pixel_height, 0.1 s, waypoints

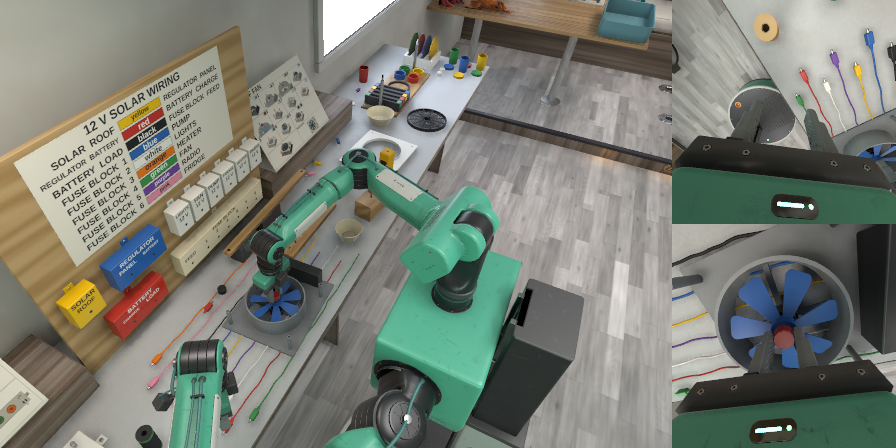R -170 1079 799, 0 100 0, 54 0 84, 27. L -233 952 403, 0 100 -1, -37 1 93, 56. Base. Camera 1160, 1 70 71, 100 -1 0

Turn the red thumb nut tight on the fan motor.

R274293082500557500495 L221409208500500500500 B500501500
